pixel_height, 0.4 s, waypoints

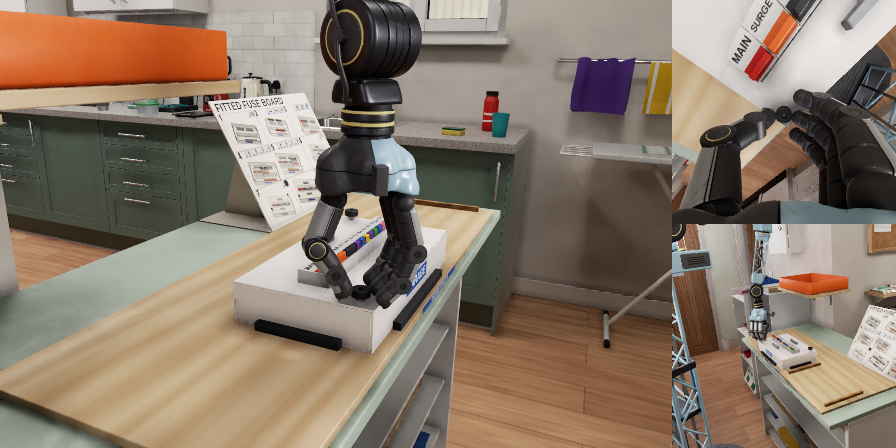R 36 255 615, 0 100 0, 98 0 21, 21, tips 0 -24 176, 30 20 179, 0 21 178, -30 20 178. Camera 352, 1 29 96, 100 -2 0

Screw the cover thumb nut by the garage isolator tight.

R360281094500546500482t500519492i500489496m500489496r500490496
